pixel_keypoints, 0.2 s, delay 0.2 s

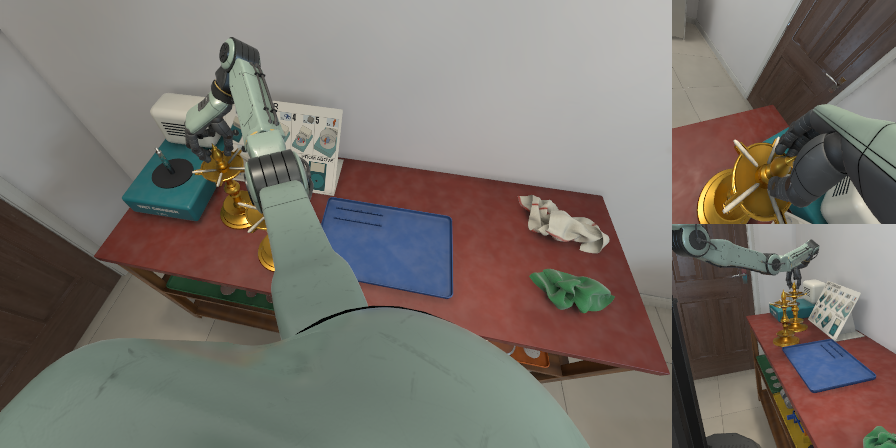R -333 -199 805, -3 55 83, -97 20 -16, 34, tips 19 30 148, 31 83 151, 8 82 149, -13 49 80. Base. Head 28 57. Camera 844, 0 -55 -84

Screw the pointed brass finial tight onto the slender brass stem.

R365337500388390499373395501t500504500i500493499m500496500r500500499 B500500500
